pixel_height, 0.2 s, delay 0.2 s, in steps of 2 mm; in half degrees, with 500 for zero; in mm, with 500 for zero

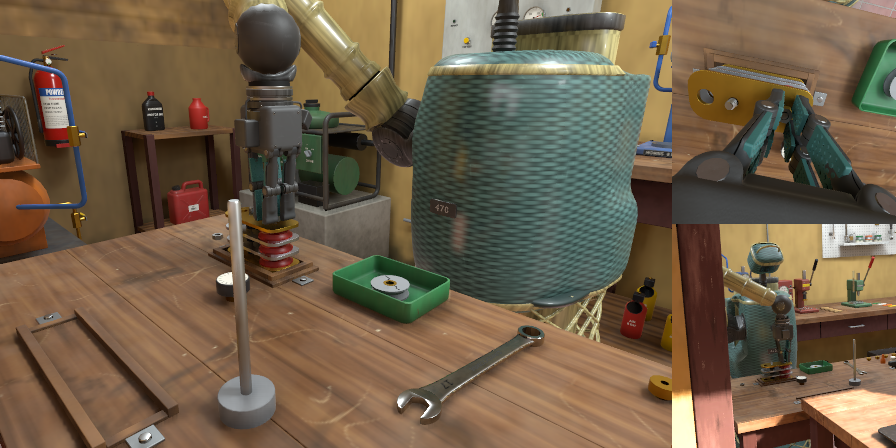R -91 175 635, 0 100 0, 64 0 -77, 12. Camera 1075, 0 30 95, 100 0 0

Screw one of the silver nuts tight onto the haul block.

R273207449500598500488
